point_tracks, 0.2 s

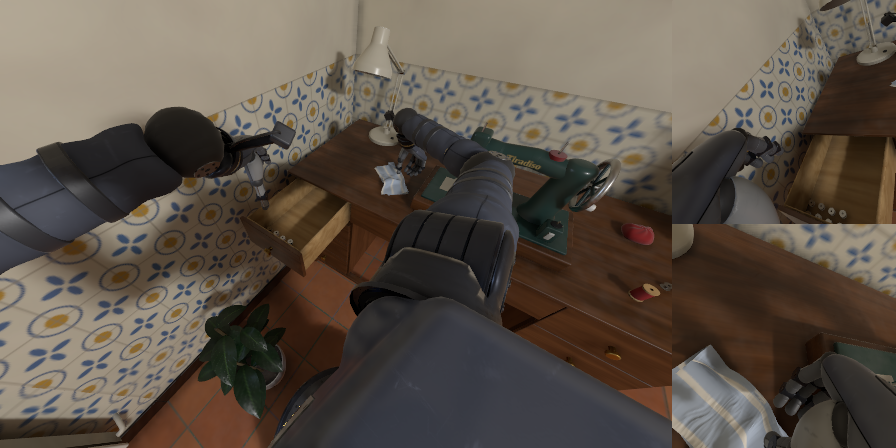R 258 -206 865, -19 67 72, 89 -19 41, 24, tips 15 27 124, 21 66 126, 4 67 125, -12 67 121, -28 69 109. L -149 -90 471, 8 47 88, 15 87 -47, 96, tips 15 12 123, 21 -106 124, 4 -106 125, -13 -107 122, -28 -104 102. Camera 1348, 0 -65 -76
0: (416.5, 140.0, 0.778)
1: (397.9, 169.8, 0.855)
2: (406.9, 168.7, 0.874)
3: (0.015, 0.027, 0.124)
4: (0.021, 0.066, 0.126)
5: (0.004, 0.067, 0.125)
6: (-0.012, 0.067, 0.121)
7: (-0.028, 0.069, 0.109)
10: (236.5, 132.2, 0.365)
11: (263.5, 202.5, 0.443)
12: (263.5, 159.1, 0.498)
13: (0.015, 0.012, 0.123)
14: (0.021, -0.106, 0.124)
15: (0.004, -0.106, 0.125)
16: (-0.013, -0.107, 0.122)
17: (-0.028, -0.104, 0.102)

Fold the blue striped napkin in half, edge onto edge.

0: (414.3, 140.2, 0.770)
1: (397.4, 171.1, 0.846)
2: (405.5, 168.6, 0.867)
7: (-0.027, 0.069, 0.109)
10: (236.8, 132.2, 0.365)
11: (263.7, 202.5, 0.443)
12: (263.6, 159.1, 0.498)
